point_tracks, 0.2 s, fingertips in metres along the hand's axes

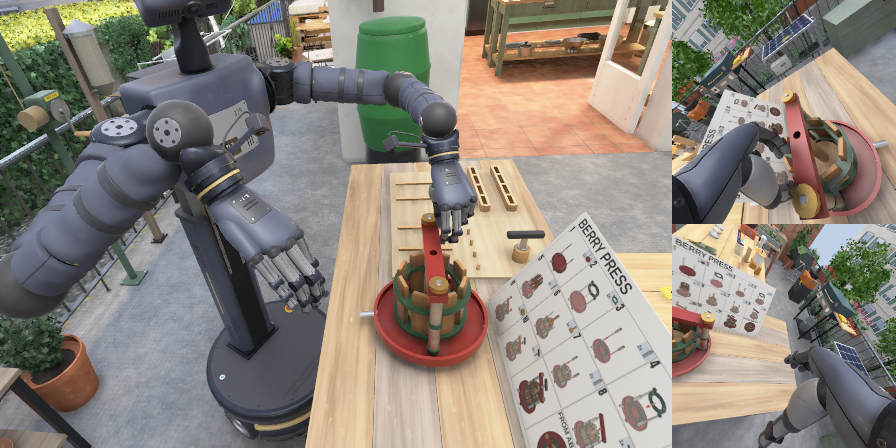R -69 71 520, 10 80 59, 81 28 -51, 96, tips 15 -12 123, 21 106 124, 4 106 125, -13 107 122, -28 104 102. L 219 12 795, 9 79 60, -15 -59 79, 38, tips 10 -21 123, 23 -74 125, 7 -74 125, -10 -40 66, -21 -39 60. Base. Camera 745, -10 -80 -59
0: (266.1, 201.5, 0.449)
1: (254.0, 260.9, 0.550)
2: (317.8, 291.4, 0.491)
3 thumb: (0.015, -0.012, 0.123)
4 index: (0.021, 0.106, 0.124)
5 middle: (0.004, 0.106, 0.125)
6 ring: (-0.013, 0.107, 0.122)
7 little: (-0.028, 0.104, 0.102)
10: (446.1, 178.6, 0.723)
11: (436.0, 220.5, 0.818)
12: (446.3, 237.3, 0.772)
13 thumb: (0.010, -0.021, 0.123)
14 index: (0.023, -0.074, 0.125)
15 middle: (0.007, -0.074, 0.125)
16 ring: (-0.010, -0.040, 0.066)
17 little: (-0.021, -0.039, 0.060)
base: (0.000, 0.000, 0.000)

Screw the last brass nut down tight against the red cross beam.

0: (265.3, 201.2, 0.449)
1: (253.5, 260.6, 0.550)
2: (317.2, 291.1, 0.491)
10: (433.6, 180.0, 0.725)
11: (425.1, 221.7, 0.820)
12: (434.7, 238.3, 0.775)
13 thumb: (0.015, -0.022, 0.124)
17 little: (-0.022, -0.039, 0.059)
